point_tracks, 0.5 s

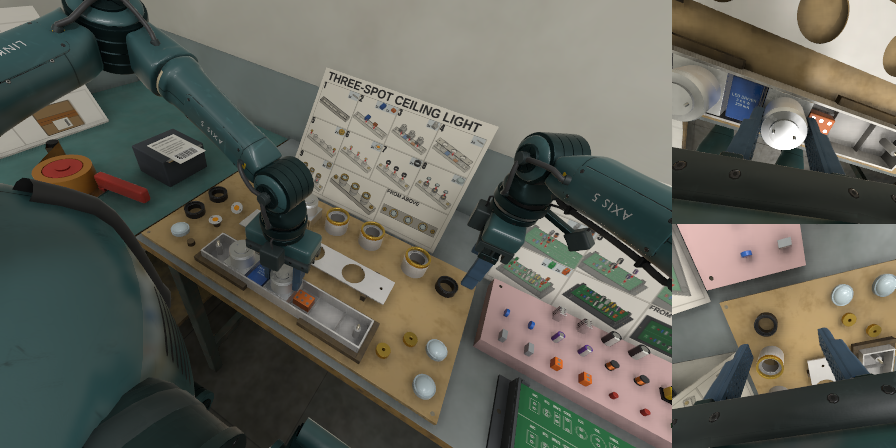R 235 68 521, -12 71 70, -50 56 -66, 74. L -94 95 552, -13 70 70, 91 36 -20, 45. Base. Camera 512, 13 -71 -70
0: (511.2, 211.2, 0.438)
1: (479.3, 246.3, 0.552)
2: (468.2, 282.3, 0.490)
10: (282.8, 229.9, 0.468)
11: (298.4, 283.1, 0.546)
12: (266.6, 268.8, 0.559)
base: (0.000, 0.000, 0.000)

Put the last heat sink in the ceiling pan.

10: (282.8, 228.3, 0.466)
11: (302.2, 283.5, 0.542)
12: (262.9, 265.9, 0.558)
